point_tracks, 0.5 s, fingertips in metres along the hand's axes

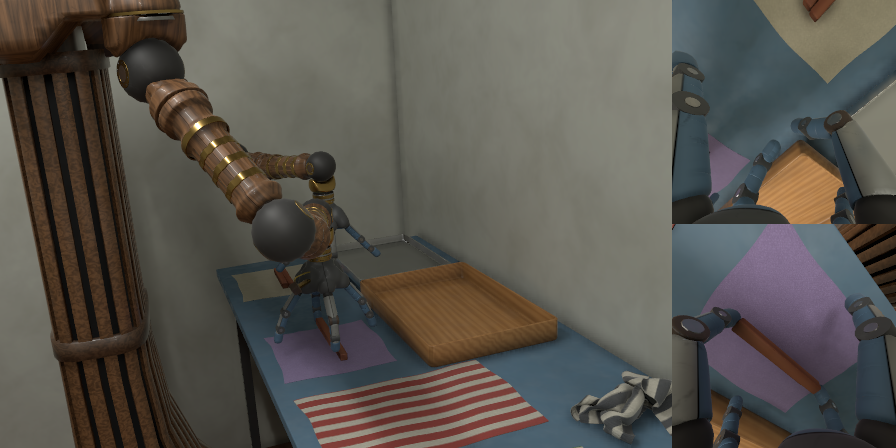R -24 253 1658, 8 96 26, -25 -24 94, 155, tips 0 -91 179, 116 0 177, 0 83 179, -116 0 177. L -20 115 1941, 8 96 27, -25 -24 94, 28, tips 0 27 177, 140 0 163, 0 -20 176, -142 0 162. Base. Camera 725, -8 -96 -26
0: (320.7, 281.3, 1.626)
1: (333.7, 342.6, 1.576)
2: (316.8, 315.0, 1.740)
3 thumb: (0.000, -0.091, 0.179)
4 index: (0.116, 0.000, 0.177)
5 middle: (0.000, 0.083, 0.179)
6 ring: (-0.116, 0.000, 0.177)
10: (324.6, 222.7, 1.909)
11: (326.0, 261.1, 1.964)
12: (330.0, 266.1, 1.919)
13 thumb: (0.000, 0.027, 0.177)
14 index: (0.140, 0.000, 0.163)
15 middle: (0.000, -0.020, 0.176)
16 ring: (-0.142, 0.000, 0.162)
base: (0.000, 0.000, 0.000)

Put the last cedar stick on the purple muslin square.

0: (320.8, 283.5, 1.628)
1: (333.1, 343.4, 1.585)
2: (317.6, 318.1, 1.735)
3 thumb: (0.000, -0.079, 0.180)
5 middle: (0.000, 0.065, 0.179)
10: (325.8, 223.0, 1.905)
11: (327.1, 261.1, 1.964)
12: (331.8, 267.0, 1.911)
13 thumb: (0.000, 0.028, 0.179)
14 index: (0.146, 0.000, 0.157)
15 middle: (0.000, -0.028, 0.179)
16 ring: (-0.146, 0.000, 0.158)
